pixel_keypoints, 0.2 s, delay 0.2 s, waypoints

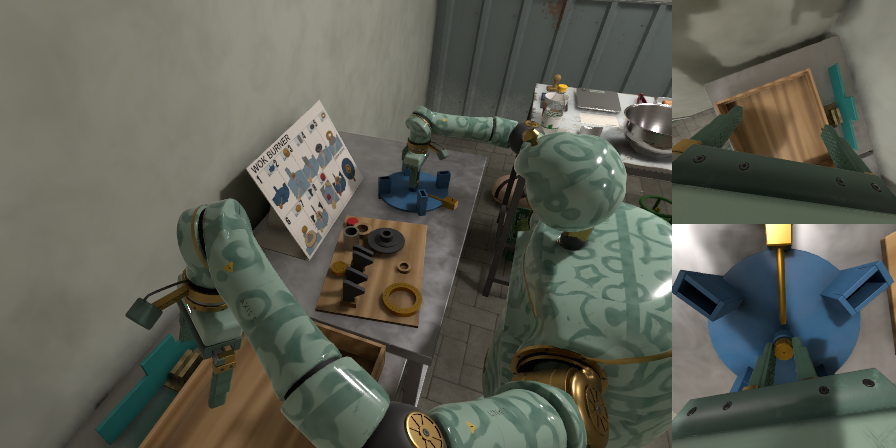R 253 -138 1327, 2 75 66, -46 59 -66, 24. L -186 192 565, -24 85 46, -56 -51 65, 110. Base. Camera 815, -3 -76 -65

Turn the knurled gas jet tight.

R582388501580430503575443496 L375605500351657500383760499 B500500500
